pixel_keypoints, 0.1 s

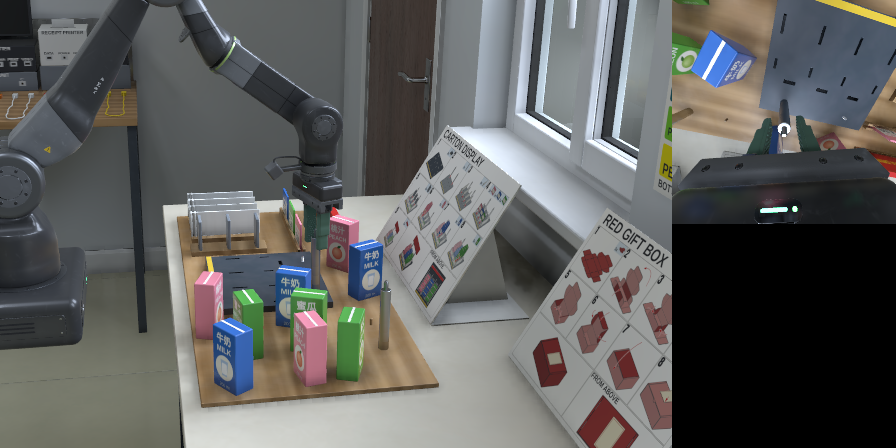R -37 28 1761, -3 94 35, -51 -31 80, 34. Base. Camera 1575, 2 -94 -35

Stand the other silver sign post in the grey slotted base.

R480402492487501493472487492 B500500500
